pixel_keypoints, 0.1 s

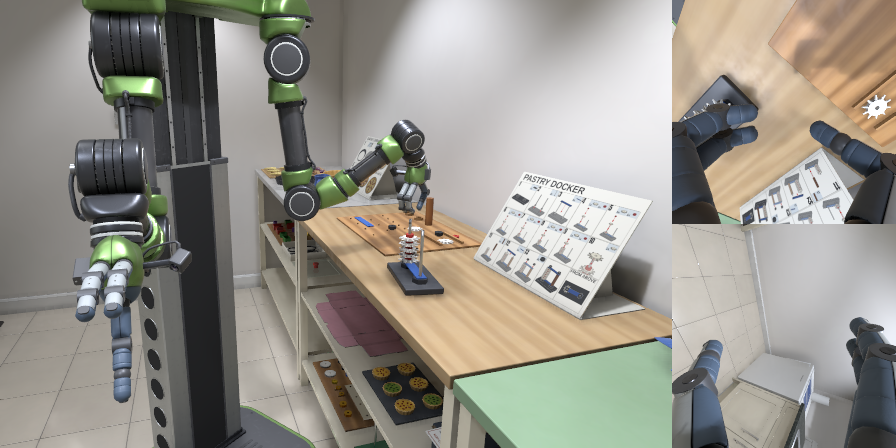R -230 130 484, 28 66 -70, 15 -75 -65, 126, tips 0 -75 146, 12 74 147, -12 74 147. L 233 -36 1413, -4 97 23, 61 -16 77, 48, tips 0 33 129, 12 -32 131, -12 -32 130. Base. Camera 482, 1 -96 -26

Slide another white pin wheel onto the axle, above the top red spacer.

R283561500i500500500m500500500 L579427552580480553574486550t500500500i500500500m500500500 B500500500
